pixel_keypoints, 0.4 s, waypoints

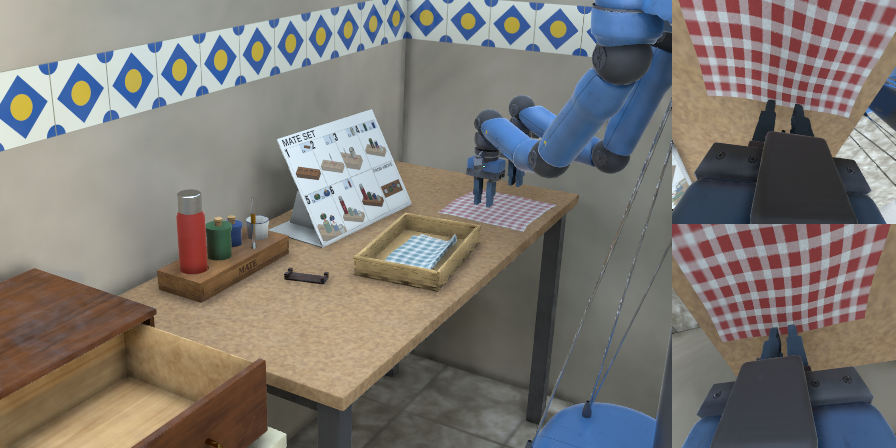R 535 -127 2590, -1 93 36, -83 -21 53, 13. L 412 -65 2424, -1 93 36, 82 21 -53, 25. Base. Camera 866, 0 -93 -36

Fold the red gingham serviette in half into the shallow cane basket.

R680377500686438497668433503 L648403500655467498636461502 B500500500
